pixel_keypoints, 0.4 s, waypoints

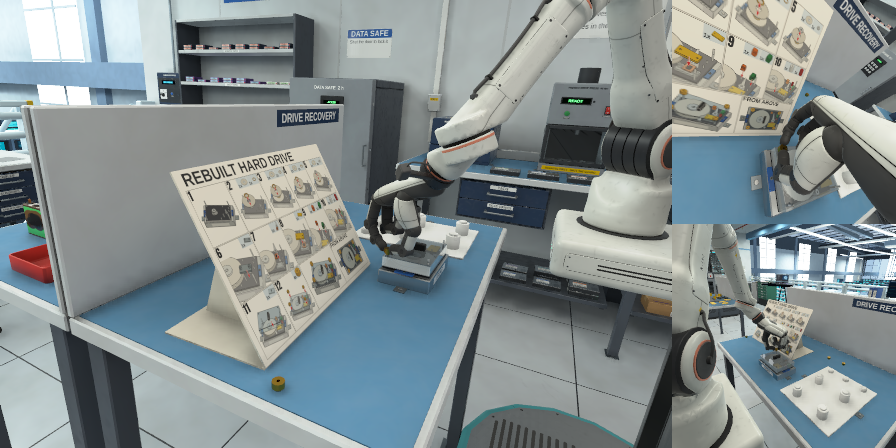R 112 60 843, -7 94 33, -50 -32 80, 0, tips 23 50 154, 29 81 157, 9 62 93, -14 58 83, -31 58 76. Base. Camera 369, 4 -95 -31

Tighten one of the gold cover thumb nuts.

R556460495552545499553541494t505519490i500483489m500502496r500503496l500501497 B500500500
